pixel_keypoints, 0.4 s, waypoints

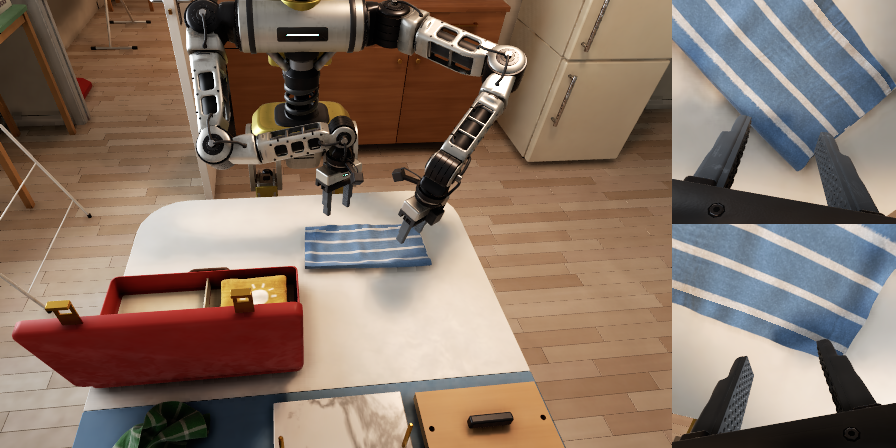R 2 -47 1158, -6 79 61, -76 36 -54, 54. L 180 20 1087, -21 65 73, 74 -38 55, 54. Base. Camera 841, 3 -73 -68

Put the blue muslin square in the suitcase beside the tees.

R521424507530476501504483521 L558487481561526481533534503 B500500500
